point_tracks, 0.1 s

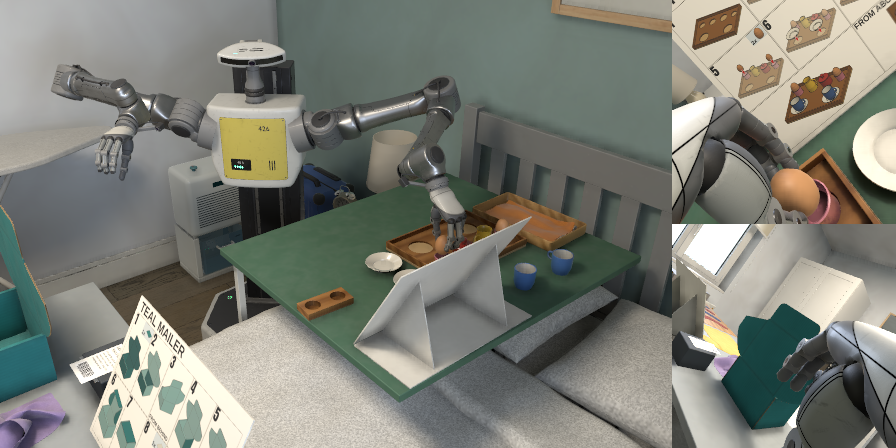R -607 -144 1821, -6 99 -13, -11 -14 -98, 69, tips 12 8 134, 25 94 136, 7 93 135, -11 94 131. L 297 51 1794, 1 88 47, -53 -39 75, 32, tips 14 -22 134, 26 -71 136, 7 -69 135, -11 -45 65. Base. Camera 978, -1 -88 -47
0: (120.4, 129.0, 1.836)
1: (123.0, 174.4, 1.864)
2: (108.9, 167.5, 1.777)
3: (0.012, 0.008, 0.134)
4: (0.025, 0.094, 0.136)
5: (0.007, 0.093, 0.135)
6: (-0.011, 0.094, 0.131)
10: (446.6, 202.2, 1.738)
11: (437.5, 237.8, 1.814)
12: (450.1, 245.7, 1.774)
13: (0.014, -0.022, 0.134)
14: (0.026, -0.071, 0.136)
15: (0.007, -0.069, 0.135)
16: (-0.011, -0.045, 0.065)
base: (0.000, 0.000, 0.000)

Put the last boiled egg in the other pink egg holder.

0: (120.3, 129.0, 1.836)
1: (122.9, 174.4, 1.864)
2: (108.9, 167.5, 1.777)
3: (0.012, 0.009, 0.134)
5: (0.007, 0.094, 0.136)
10: (446.5, 203.9, 1.741)
11: (439.3, 240.6, 1.811)
12: (448.2, 246.2, 1.782)
13: (0.013, -0.028, 0.133)
14: (0.025, -0.067, 0.135)
15: (0.007, -0.067, 0.135)
